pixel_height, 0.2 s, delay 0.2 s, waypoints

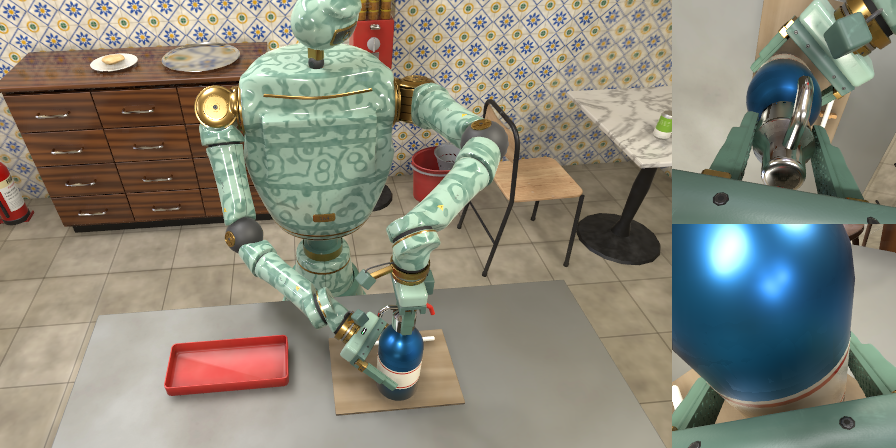R 126 914 629, 81 39 -45, -48 -1 -88, 91. L 122 760 631, 0 100 -1, -7 1 100, 45. Base. Camera 991, -1 64 77, 100 1 0

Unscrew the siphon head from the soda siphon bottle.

R399365077501502499490 L404316232500501498523 B500500500
